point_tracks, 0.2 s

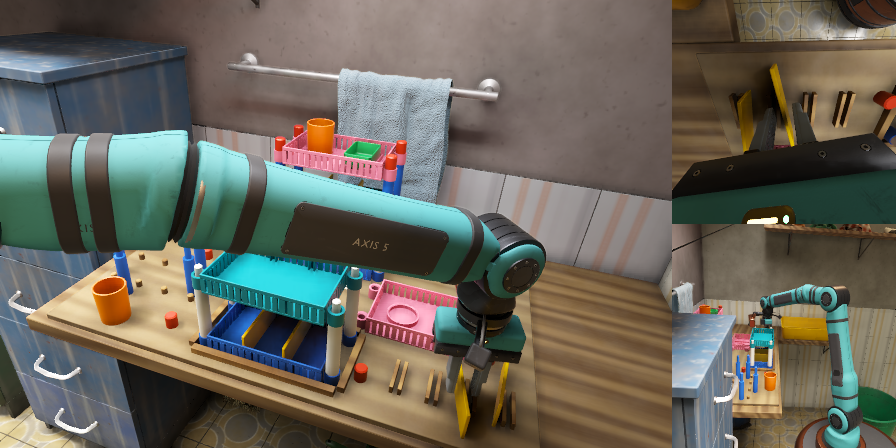R 186 233 646, -5 87 48, -99 -10 8, 24. Camera 563, 5 -88 -48
0: (479.4, 319.7, 0.588)
1: (477.9, 384.9, 0.644)
2: (447.0, 380.9, 0.647)

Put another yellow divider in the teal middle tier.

0: (478.5, 324.7, 0.591)
1: (477.1, 389.1, 0.647)
2: (446.4, 385.1, 0.651)
